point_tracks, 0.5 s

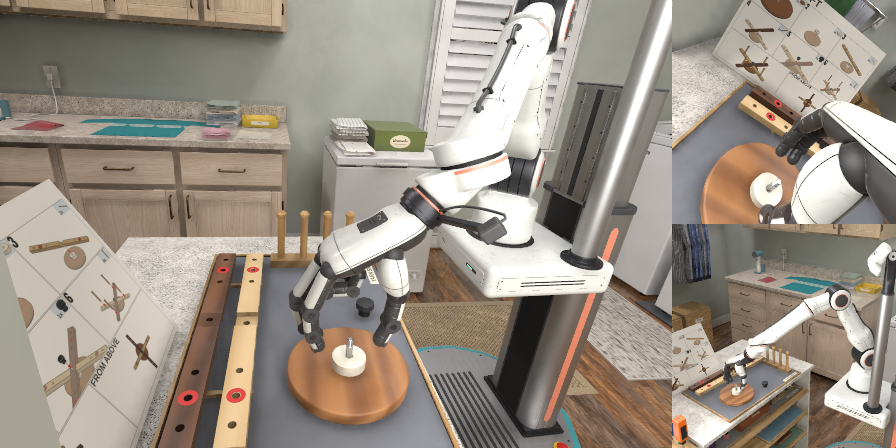R 19 156 566, -10 93 35, -99 -5 -15, 70, tips 21 21 176, 34 111 178, 9 112 178, -14 56 92, -31 57 83. Camera 448, 6 -92 -39
0: (358.7, 257.1, 0.523)
1: (378.7, 333.4, 0.573)
2: (316.7, 332.9, 0.559)
3: (0.021, 0.021, 0.176)
4: (0.034, 0.111, 0.178)
5: (0.009, 0.112, 0.178)
6: (-0.014, 0.056, 0.092)
7: (-0.031, 0.057, 0.083)

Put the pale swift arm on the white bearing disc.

0: (356.0, 233.7, 0.532)
1: (362.7, 314.6, 0.573)
2: (315.9, 310.2, 0.560)
3: (0.022, 0.029, 0.176)
4: (0.034, 0.102, 0.178)
5: (0.009, 0.102, 0.178)
6: (-0.015, 0.057, 0.094)
7: (-0.030, 0.055, 0.084)
